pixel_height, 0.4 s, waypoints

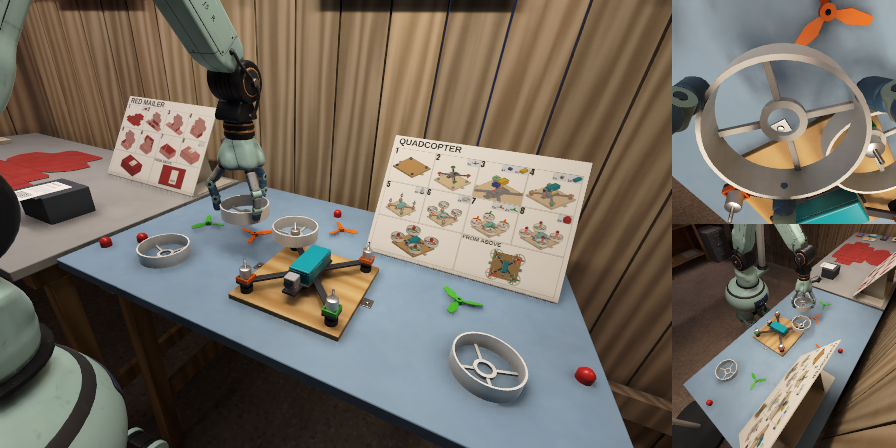R -184 283 639, 1 100 2, 99 -1 10, 99, tips 0 -58 147, 50 28 147, -49 28 146. Base. Camera 406, 3 45 90, 100 -7 0

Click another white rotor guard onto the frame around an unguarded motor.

R242235118499474500485t500517500i477486497m522489497 B500500500
